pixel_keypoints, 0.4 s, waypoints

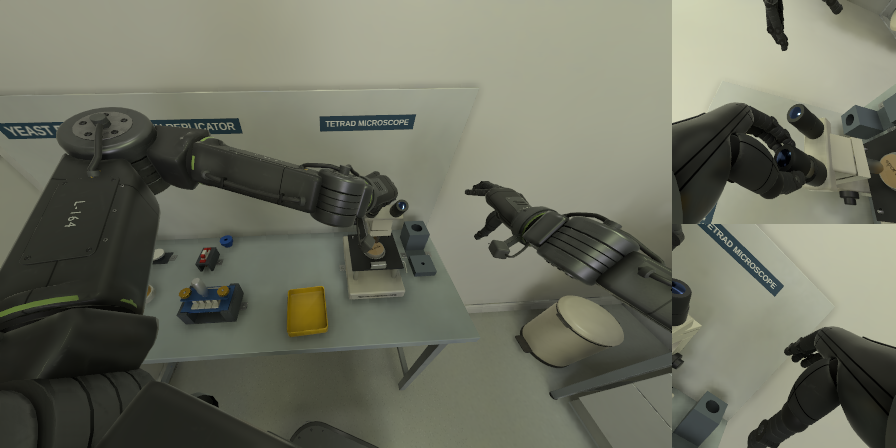R 299 -23 484, -4 21 98, -3 -98 21, 81, tips 12 -10 103, 17 89 104, 3 90 105, -11 90 102, -24 88 86. L 88 -43 500, -1 20 98, -84 52 -11, 23, tips 13 -21 104, 21 -57 105, 6 -56 105, -9 -36 47, -19 -35 43. Base. Camera 638, 0 -73 -68

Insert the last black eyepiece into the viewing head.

R683455500t500500500i500500500m500500500r500500500l501500500 L549444531532478526542468522t501485496i499507498m500507498r500500500l500500500 B500500500
